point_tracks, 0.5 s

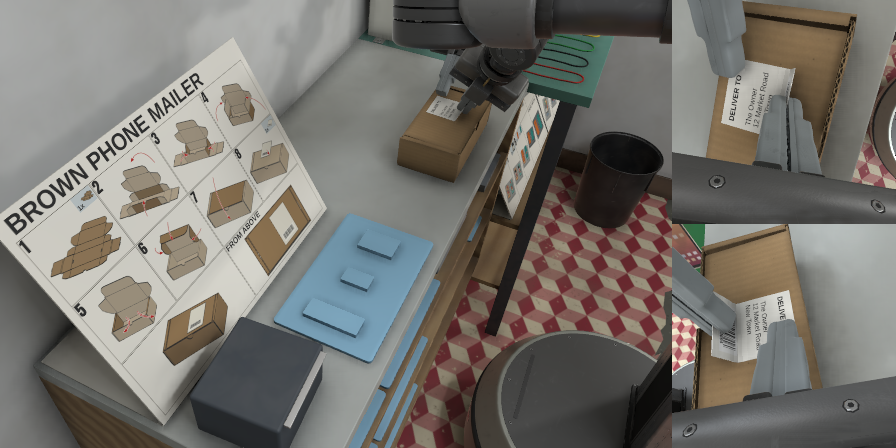R 195 -248 1109, -38 92 -13, -89 -32 31, 0. L 229 -210 1072, -18 29 94, 82 57 -2, 0. Base. Camera 1524, 2 -72 -70
0: (465.3, 29.1, 1.125)
1: (447.4, 88.1, 1.106)
2: (436.9, 85.3, 1.112)
10: (494.3, 67.6, 0.959)
11: (469.8, 107.0, 1.072)
12: (460.3, 100.4, 1.072)
base: (0.000, 0.000, 0.000)

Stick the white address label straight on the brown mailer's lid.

0: (463.9, 36.5, 1.132)
1: (445.9, 95.3, 1.113)
2: (435.5, 92.4, 1.119)
10: (494.3, 68.5, 0.960)
11: (469.9, 108.1, 1.072)
12: (460.4, 101.5, 1.072)
